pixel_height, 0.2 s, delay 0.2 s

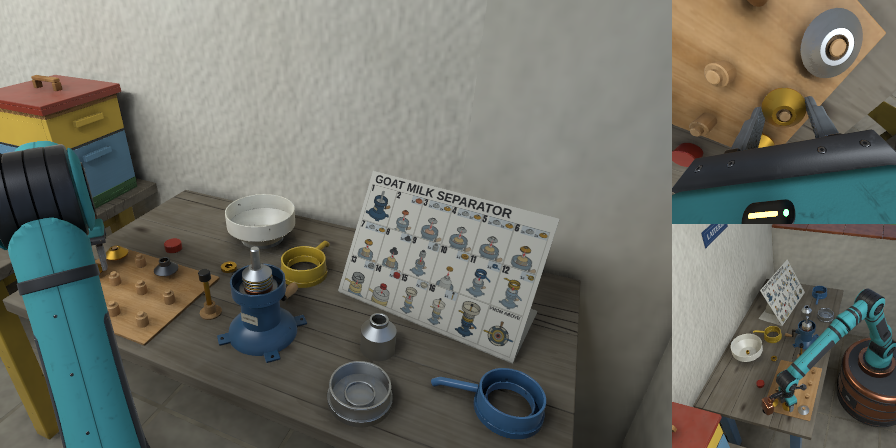R -621 701 997, 0 100 0, -93 0 -36, 57. Camera 724, 0 50 87, 100 0 0

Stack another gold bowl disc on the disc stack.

R087262038500500500490
